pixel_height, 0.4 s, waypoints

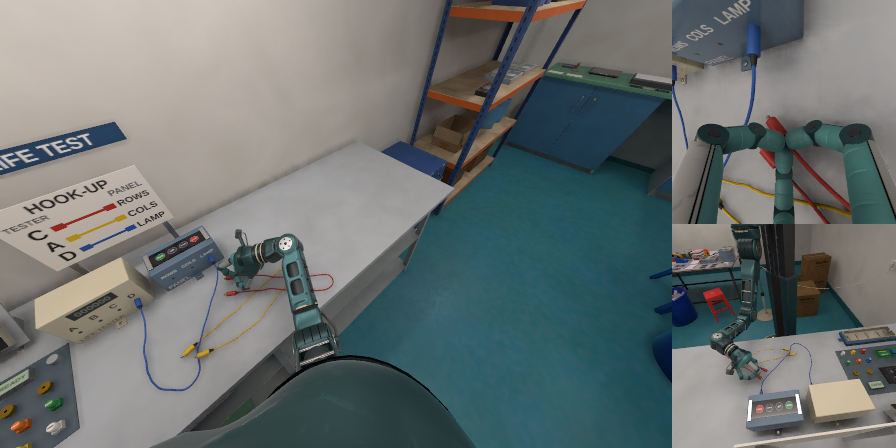R -329 655 367, -62 78 -4, 78 62 11, 3, tips 0 -8 134, 9 5 136, -9 5 135. Base. Camera 681, 0 74 68, 100 0 0

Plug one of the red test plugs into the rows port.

R223274052510521526497t500501500i494496496m506496496 B500500500
